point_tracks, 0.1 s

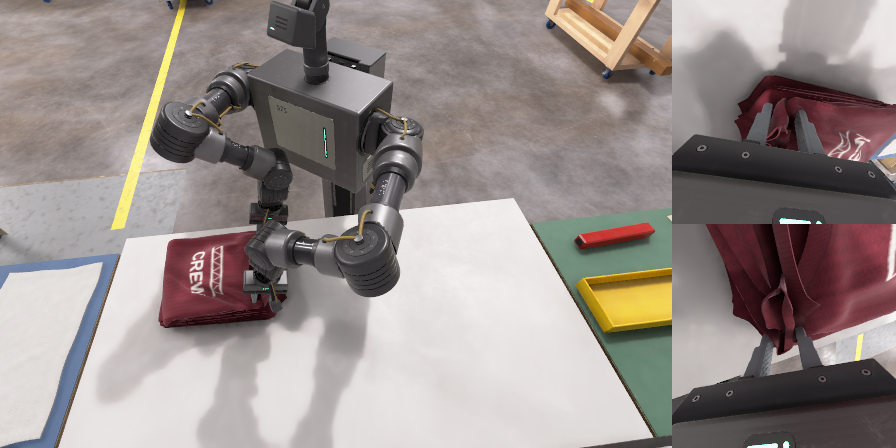R -224 28 1096, -24 59 77, -96 -4 -28, 33. L -205 206 954, -25 59 77, -96 -4 -28, 33. Base. Camera 956, -3 -61 -79
0: (268.4, 208.2, 1.004)
1: (273.2, 232.0, 1.103)
2: (256.4, 231.5, 1.088)
10: (265.6, 276.6, 0.862)
11: (251.8, 297.2, 0.947)
12: (271.2, 296.8, 0.961)
base: (0.000, 0.000, 0.000)

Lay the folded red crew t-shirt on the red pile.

0: (268.1, 207.6, 1.004)
1: (275.4, 231.6, 1.103)
2: (256.6, 231.4, 1.089)
10: (264.7, 276.5, 0.861)
11: (251.8, 297.5, 0.947)
12: (273.4, 296.7, 0.961)
